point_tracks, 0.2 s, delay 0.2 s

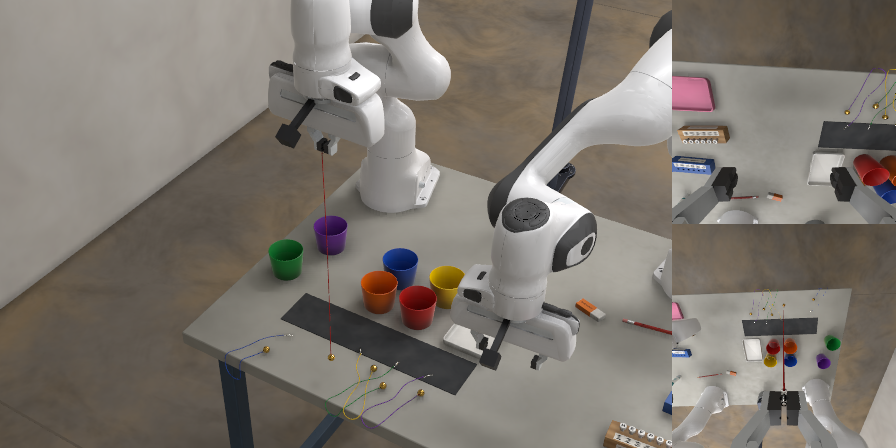R -16 -126 1526, 3 79 61, -82 -33 47, 4. L 282 208 1559, 3 79 61, -87 -28 41, 80. Camera 2197, -3 -79 -61
0: (321.9, 76.9, 1.453)
1: (330.8, 145.8, 1.520)
2: (318.5, 141.4, 1.532)
10: (514.8, 295.7, 1.486)
11: (479.7, 340.6, 1.580)
12: (537.6, 361.3, 1.539)

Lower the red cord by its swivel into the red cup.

0: (326.5, 60.0, 1.443)
1: (334.3, 129.7, 1.511)
2: (323.9, 126.1, 1.520)
